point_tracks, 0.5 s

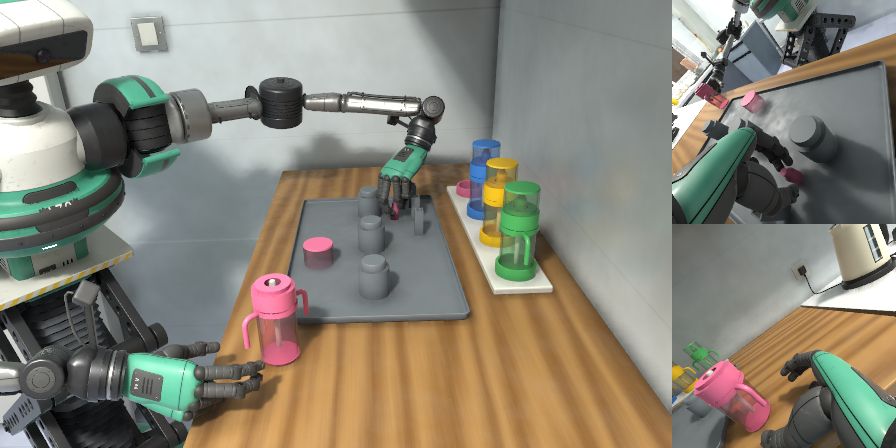R -140 183 759, 63 -1 77, 75 23 -62, 74, tips 15 2 124, 23 91 125, 6 91 125, -10 40 66, -21 39 60. L 132 -39 1250, 6 91 40, 76 -31 58, 23, tips 15 -28 125, 23 -66 126, 6 -66 125, -10 -40 67, -21 -39 60. Base. Camera 516, -5 -91 -41
0: (152.7, 379.1, 0.667)
1: (209.8, 346.3, 0.788)
2: (254.7, 372.6, 0.730)
3: (0.015, 0.002, 0.124)
4: (0.023, 0.091, 0.125)
5: (0.006, 0.091, 0.125)
6: (-0.010, 0.040, 0.066)
7: (-0.021, 0.039, 0.060)
10: (393.5, 153.4, 1.202)
11: (401.4, 202.6, 1.263)
12: (387.8, 208.2, 1.238)
13: (0.015, -0.028, 0.125)
14: (0.023, -0.066, 0.126)
15: (0.006, -0.066, 0.125)
16: (-0.010, -0.040, 0.067)
17: (-0.021, -0.039, 0.060)
base: (0.000, 0.000, 0.000)

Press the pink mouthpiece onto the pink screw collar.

0: (152.6, 379.3, 0.667)
1: (209.8, 346.6, 0.788)
2: (254.6, 372.8, 0.730)
10: (393.3, 153.6, 1.202)
11: (398.9, 203.8, 1.259)
12: (390.1, 207.5, 1.242)
13: (0.015, -0.034, 0.124)
14: (0.023, -0.057, 0.126)
15: (0.006, -0.058, 0.125)
16: (-0.010, -0.040, 0.066)
